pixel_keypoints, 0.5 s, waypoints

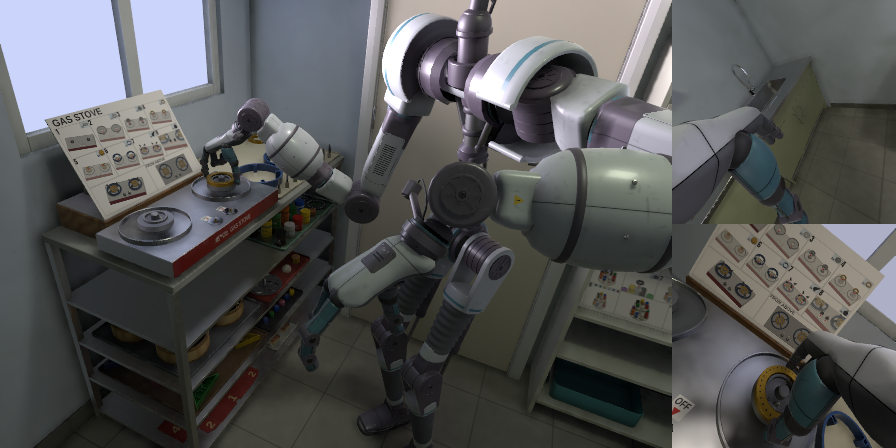R -384 -161 1498, -8 86 51, -94 -23 25, 67, tips 21 -2 153, 22 114 154, 9 56 78. L 26 163 646, -7 86 50, 90 -16 40, 119, tips 22 14 152, 30 -130 154, 6 -130 154. Base. Camera 755, 7 -86 -50

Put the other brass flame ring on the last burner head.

R383376500397431499372422500t500497500i500508500m500499513 L526567500 B500500500
